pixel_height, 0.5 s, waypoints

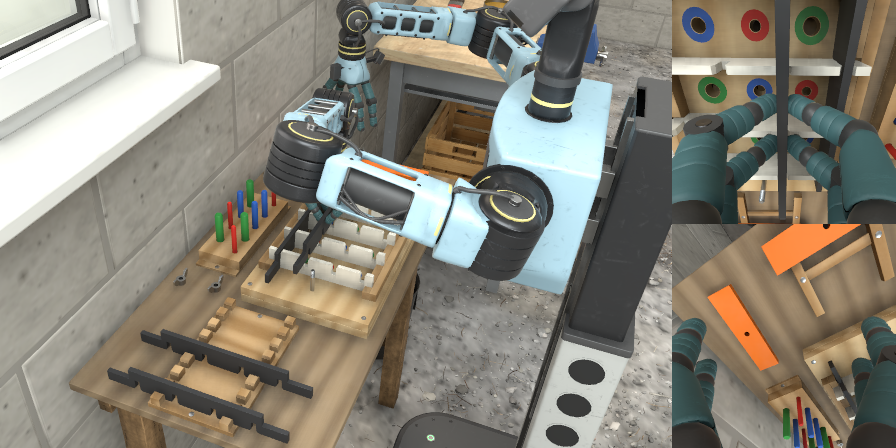R 59 696 1383, 0 100 0, 63 0 -78, 112, tips 19 -66 131, 19 66 131, -19 66 131, -19 -66 131. L 17 759 1078, 0 100 0, -93 0 36, 2, tips 18 8 130, 19 -10 131, -19 -10 130, -19 8 130. Base. Camera 836, 3 59 81, 100 -4 0

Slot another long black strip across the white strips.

R347111140t500500500i500500500m500500500r500500500 L327216064500500500498t500486493i500522489m500521489r500480489 B500500500
